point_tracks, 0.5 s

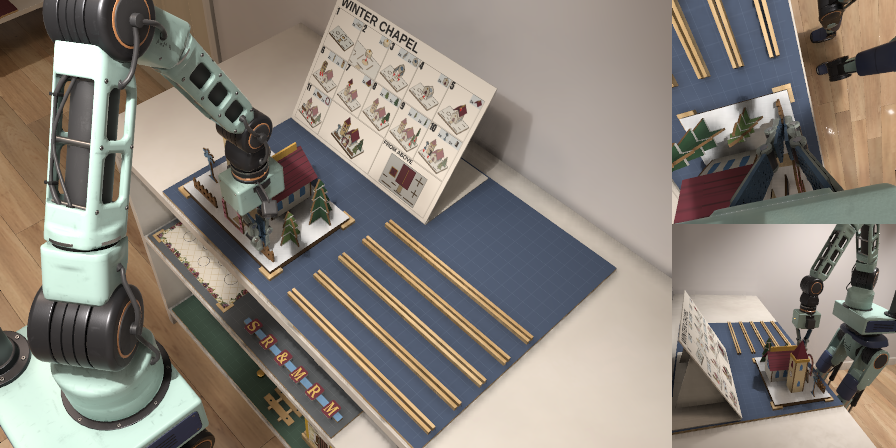R -142 26 1317, 0 64 77, -75 51 -42, 3. Base. Camera 1914, 0 -64 -77
0: (252.8, 194.0, 1.225)
1: (263.7, 233.9, 1.322)
2: (253.8, 240.3, 1.313)
base: (0.000, 0.000, 0.000)

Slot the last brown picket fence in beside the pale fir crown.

0: (252.9, 195.5, 1.228)
1: (263.1, 235.6, 1.324)
2: (254.6, 241.1, 1.316)
